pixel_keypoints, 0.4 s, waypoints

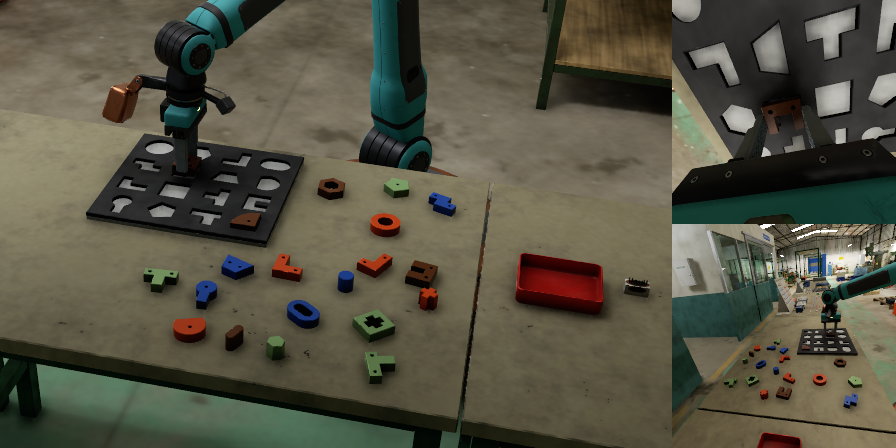R -281 -124 1977, -6 84 55, -19 53 -83, 49. Camera 1040, 6 -83 -55

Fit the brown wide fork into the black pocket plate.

R349318501355393499345415503
